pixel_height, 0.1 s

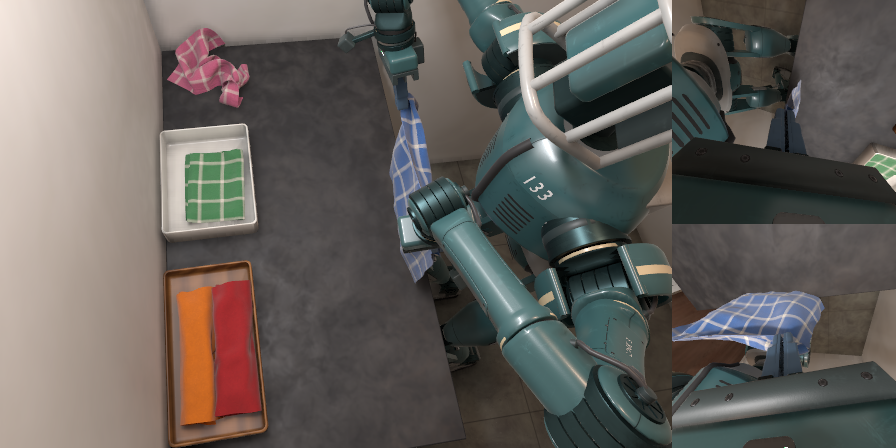R 171 787 619, 23 92 -31, -14 34 93, 3. L 216 786 327, 25 96 15, -96 26 -9, 2. Camera 1063, 5 91 42, 100 -6 0

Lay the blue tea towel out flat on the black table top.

R402102269500501499497 L439245268500500499498
